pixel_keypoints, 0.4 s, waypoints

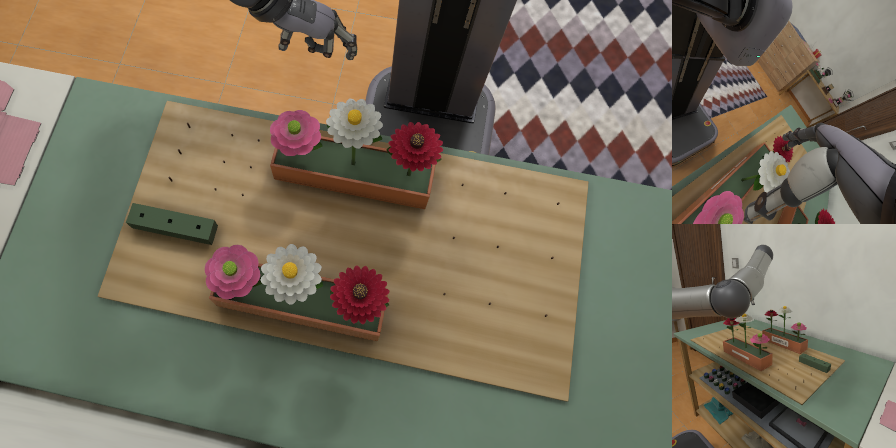R -29 -262 882, 2 33 94, 100 8 -4, 81, tips 13 -10 103, 20 89 104, 5 90 106, -9 34 55. Base. Camera 1859, -1 -32 -95

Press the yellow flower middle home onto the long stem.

R463134496435209497502216497t500500500i500500500m500500500r500500500 B500500500
